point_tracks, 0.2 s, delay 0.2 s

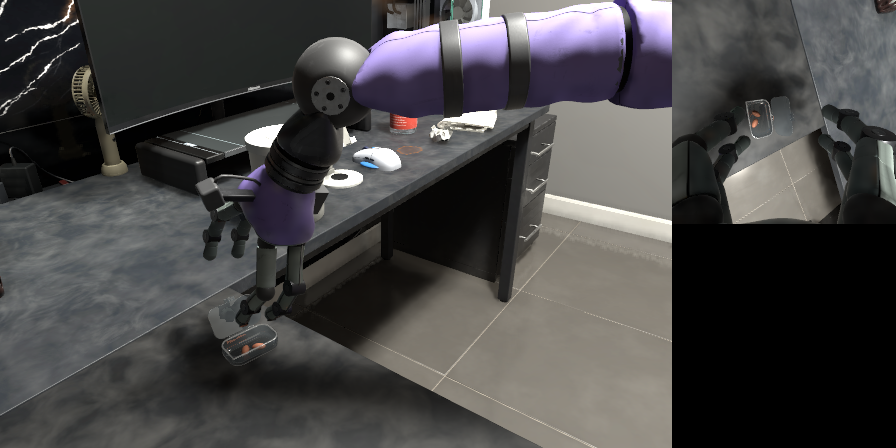R -107 63 577, -43 74 52, -50 -67 55, 81, tips 18 -48 147, 18 48 147, -18 48 147, -18 -48 147. Camera 399, -4 -90 -44
0: (279.8, 197.2, 0.514)
1: (259.2, 312.4, 0.549)
2: (224.0, 247.2, 0.604)
3: (0.018, -0.048, 0.147)
4: (0.018, 0.048, 0.147)
5: (-0.018, 0.048, 0.147)
6: (-0.018, -0.048, 0.147)

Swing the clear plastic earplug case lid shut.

0: (280.4, 207.7, 0.519)
1: (260.0, 321.2, 0.554)
2: (225.0, 255.6, 0.610)
3: (0.018, -0.049, 0.147)
4: (0.018, 0.049, 0.147)
5: (-0.018, 0.049, 0.147)
6: (-0.018, -0.049, 0.147)
